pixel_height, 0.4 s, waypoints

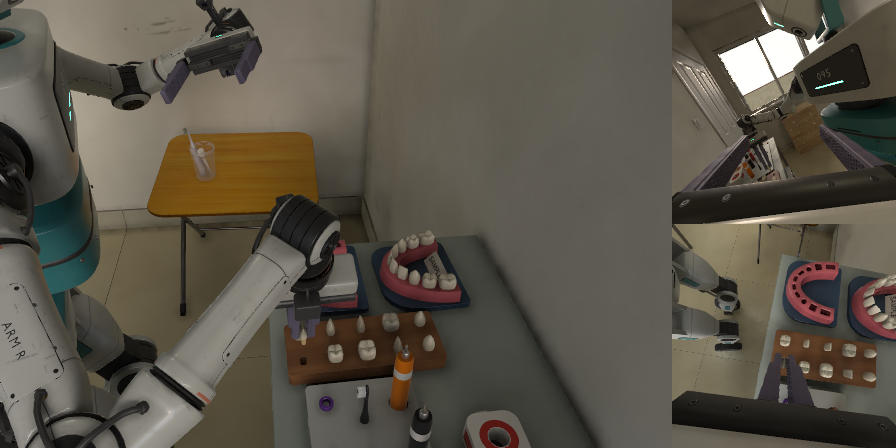R -38 599 542, -5 95 31, 99 -1 16, 11. L -218 360 869, -6 7 -100, -95 31 8, 128. Base. Camera 690, 1 60 80, 100 -2 0

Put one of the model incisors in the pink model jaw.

R296278116500487501489 L203084330 B500500500
